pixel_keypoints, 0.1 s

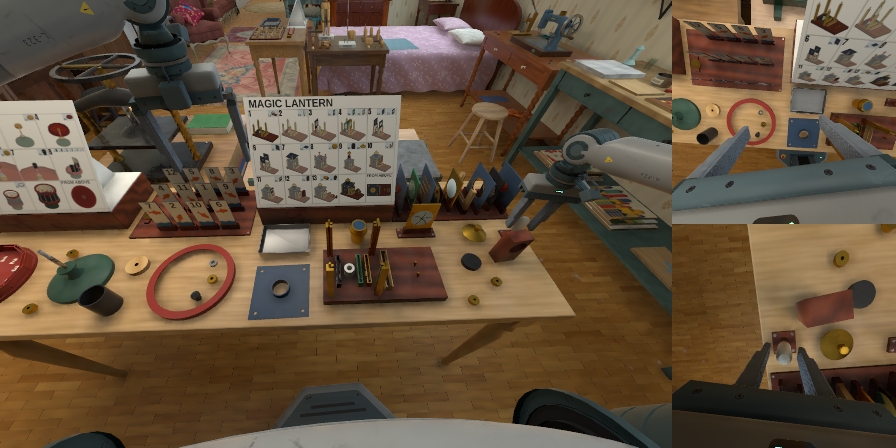R 551 1 723, 0 65 76, -98 -14 12, 50. L -259 -135 508, 0 65 76, 97 -20 16, 128. Base. Camera 608, 0 -65 -76

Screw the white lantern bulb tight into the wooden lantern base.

R707459509693504508669499508 L349314500 B500500500
